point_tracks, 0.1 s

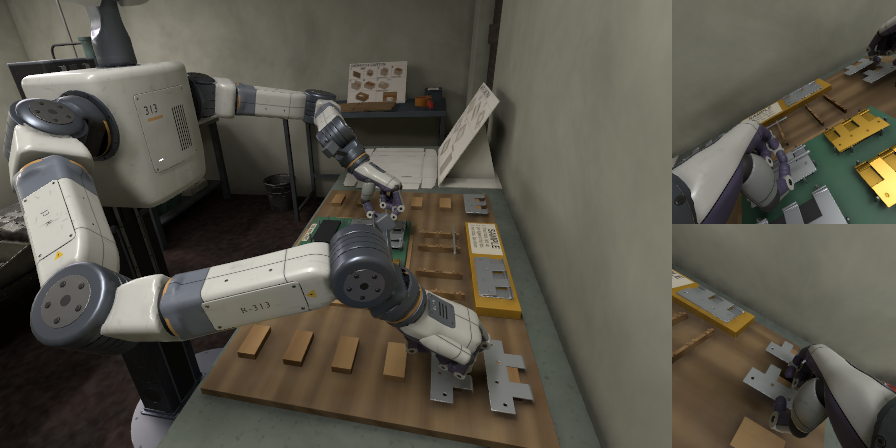R 151 185 527, 10 75 65, 98 3 -18, 17, tips 17 25 107, 17 70 108, 6 43 74, -10 40 66, -22 39 59. L 109 -4 834, 7 98 20, -95 0 33, 0, tips 18 -38 107, 19 -52 109, 7 -44 63, -9 -41 57, -22 -41 52. Base. Camera 1296, -6 -89 -45
0: (450.4, 301.2, 0.449)
1: (428.1, 352.2, 0.531)
2: (455.1, 354.7, 0.524)
3: (0.017, 0.025, 0.107)
4: (0.017, 0.070, 0.108)
5: (0.006, 0.043, 0.074)
6: (-0.010, 0.040, 0.066)
7: (-0.022, 0.039, 0.059)
10: (381.2, 167.2, 0.810)
11: (379.4, 221.1, 0.837)
12: (388.3, 221.1, 0.831)
13: (0.018, -0.038, 0.107)
14: (0.019, -0.052, 0.109)
15: (0.007, -0.044, 0.063)
16: (-0.009, -0.041, 0.057)
17: (-0.022, -0.041, 0.052)
base: (0.000, 0.000, 0.000)

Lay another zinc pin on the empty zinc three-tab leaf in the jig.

0: (450.3, 300.8, 0.449)
1: (427.9, 351.9, 0.531)
2: (455.2, 354.4, 0.524)
4: (0.017, 0.069, 0.108)
7: (-0.021, 0.039, 0.059)
10: (364.8, 170.9, 0.822)
11: (363.2, 224.0, 0.850)
12: (371.7, 224.1, 0.843)
13: (0.018, -0.043, 0.104)
14: (0.020, -0.047, 0.106)
15: (0.007, -0.045, 0.063)
16: (-0.010, -0.042, 0.056)
17: (-0.021, -0.042, 0.051)
